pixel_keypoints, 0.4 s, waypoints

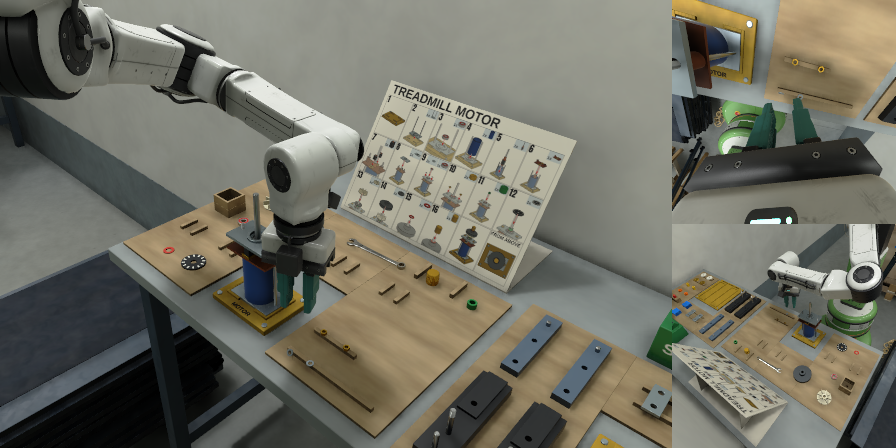R -57 113 877, -4 84 55, 95 20 -24, 27. Base. Camera 686, 3 -84 -55

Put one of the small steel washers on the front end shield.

R473588503462670510482691497 B500500500
